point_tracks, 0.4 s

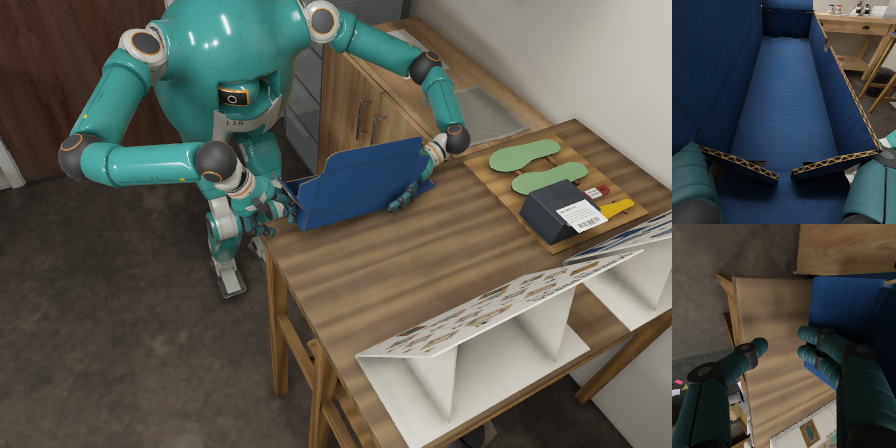R -121 -4 1067, 38 46 80, 75 -66 2, 30, tips 0 -26 145, 12 22 146, -12 22 146. L 102 -83 1205, -83 54 -15, -52 -66 54, 115, tips 0 69 145, 12 -67 145, -12 -58 146. Base. Camera 1716, 7 -66 -74
0: (249.2, 193.0, 0.971)
1: (269.6, 229.2, 1.067)
2: (287.3, 213.5, 1.068)
3: (0.000, -0.026, 0.145)
4: (0.012, 0.022, 0.146)
5: (-0.012, 0.022, 0.146)
10: (417.6, 162.5, 1.223)
11: (362.0, 171.5, 1.241)
12: (394.0, 206.2, 1.168)
13: (0.000, 0.069, 0.145)
14: (0.012, -0.067, 0.145)
15: (-0.012, -0.058, 0.146)
base: (0.000, 0.000, 0.000)

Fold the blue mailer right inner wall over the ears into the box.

0: (275.5, 188.1, 0.997)
1: (273.5, 235.1, 1.074)
2: (297.2, 222.4, 1.094)
4: (0.012, 0.030, 0.148)
5: (-0.012, 0.032, 0.148)
10: (414.8, 163.2, 1.219)
11: (360.8, 173.7, 1.234)
12: (387.8, 204.5, 1.170)
13: (0.000, 0.061, 0.147)
14: (0.012, -0.059, 0.147)
15: (-0.012, -0.051, 0.147)
